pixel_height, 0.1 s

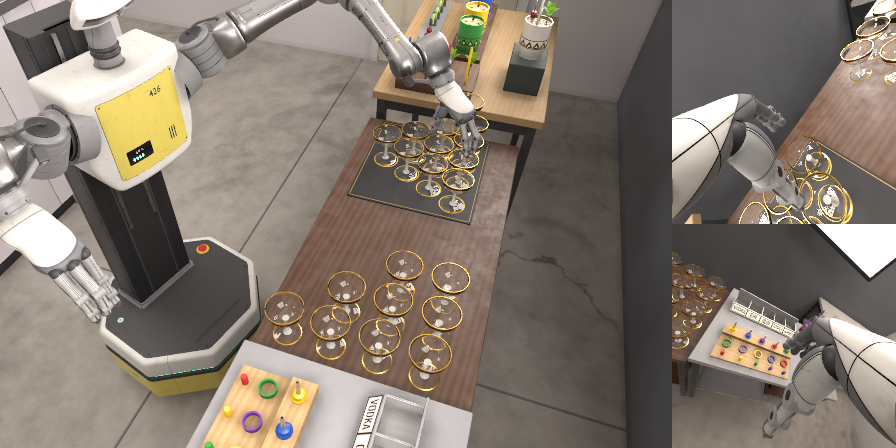R -387 641 490, 0 100 0, 82 0 -57, 104, tips 9 -10 133, 25 112 135, 7 113 135, -11 113 131. L 294 829 1099, 1 100 1, -70 0 71, 101, tips 9 7 134, 26 -110 135, 7 -110 135, -11 -44 71. Base. Camera 1043, 0 72 69, 100 0 0

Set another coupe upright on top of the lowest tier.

R083284402 L443156202499504500499t500500500i500501500m500500500r500500500 B500500500
